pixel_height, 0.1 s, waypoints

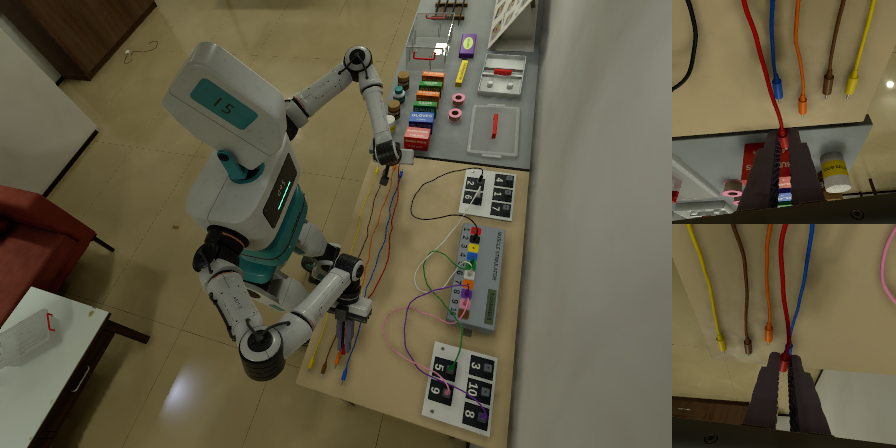R -157 1051 233, -17 81 -57, 94 -4 -34, 11. L 57 1049 886, 18 80 56, -96 4 26, 11. Base. Camera 1129, -15 85 51, 99 17 0

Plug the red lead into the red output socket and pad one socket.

R359326102513514481490 L412159103477487493489 B500500500
